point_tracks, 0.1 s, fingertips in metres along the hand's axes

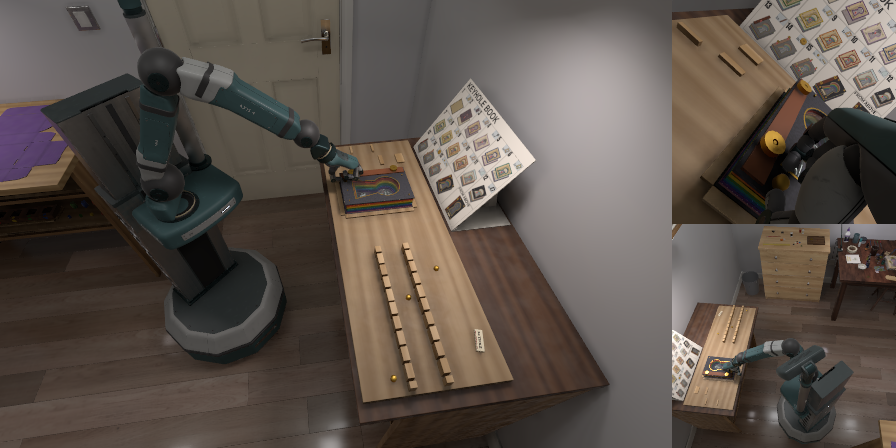R 32 -137 1076, 2 63 78, 99 -10 6, 12, tips 18 27 107, 18 65 108, 6 43 69. Base. Camera 811, -2 -63 -77
0: (345.2, 151.4, 0.983)
1: (340.0, 181.3, 1.076)
2: (349.9, 180.4, 1.077)
3 thumb: (0.018, 0.027, 0.107)
4 index: (0.018, 0.065, 0.108)
5 middle: (0.006, 0.043, 0.069)
base: (0.000, 0.000, 0.000)

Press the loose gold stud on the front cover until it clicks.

0: (345.1, 150.5, 0.981)
1: (340.2, 180.5, 1.073)
2: (349.8, 179.6, 1.075)
3 thumb: (0.018, 0.028, 0.106)
4 index: (0.018, 0.066, 0.108)
5 middle: (0.006, 0.043, 0.073)
base: (0.000, 0.000, 0.001)
